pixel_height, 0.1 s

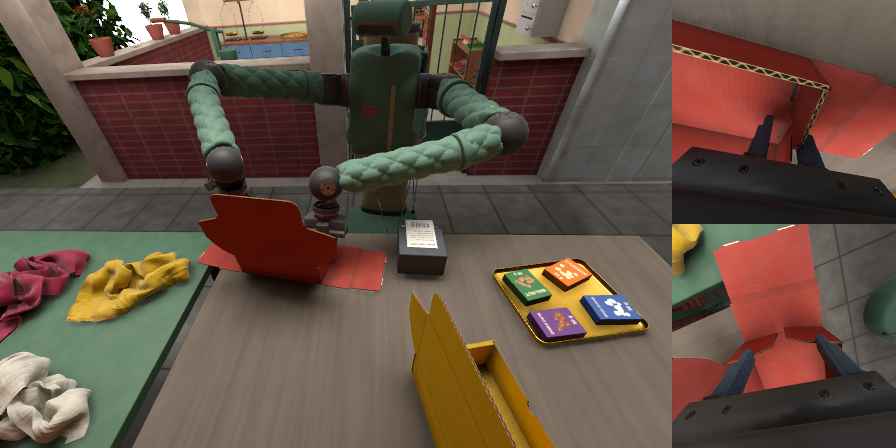R -289 550 661, 0 100 -1, 23 1 97, 85. L -64 606 597, -7 95 -30, 97 0 -23, 30. Base. Camera 635, -4 63 77, 100 6 0

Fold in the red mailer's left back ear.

R247233071501500500502 L325256029500500500470 B500500500
